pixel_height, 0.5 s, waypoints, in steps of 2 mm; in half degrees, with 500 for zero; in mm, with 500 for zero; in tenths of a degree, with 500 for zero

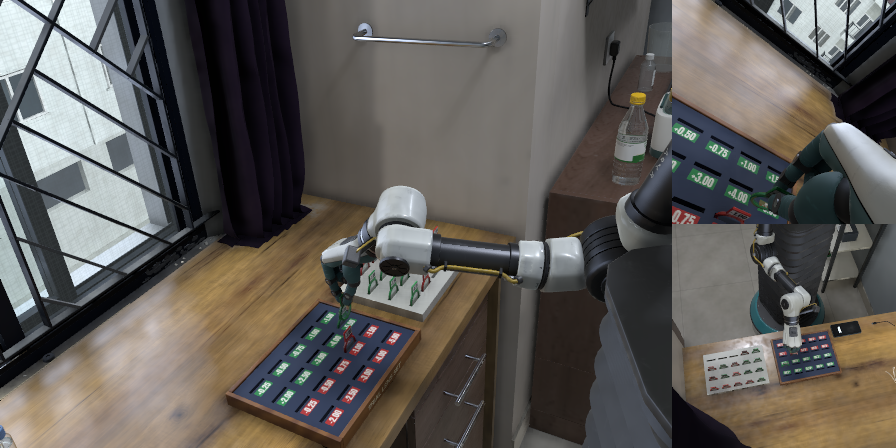R -46 659 894, -5 100 3, -79 -6 61, 0, tips 15 41 125, 16 55 126, 6 44 66, -10 41 59, -22 41 54. Base. Camera 1531, -4 50 87, 100 9 0

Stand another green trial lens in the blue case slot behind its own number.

R279351429500500500500t500508497i501492497m500500500r500500500l500500500 B500500500
